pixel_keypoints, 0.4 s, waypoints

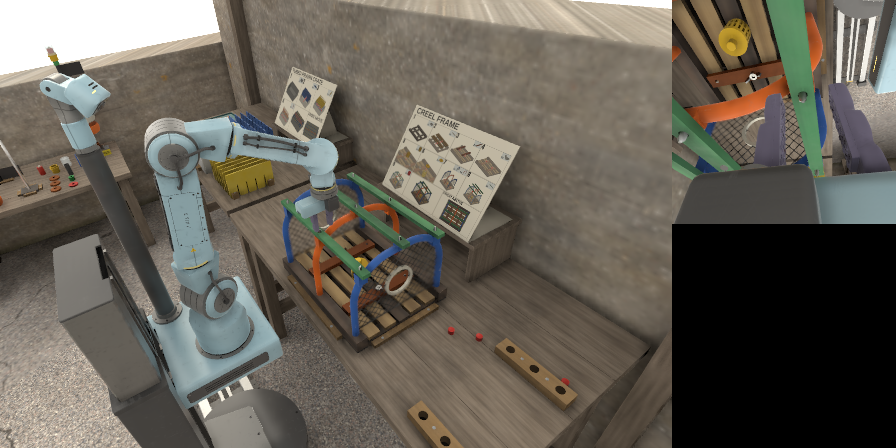R -22 -7 1071, 8 79 61, -83 39 -39, 32. Base. Camera 950, -8 -80 -60

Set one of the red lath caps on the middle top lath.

R487437500500489500484500500 B501390499
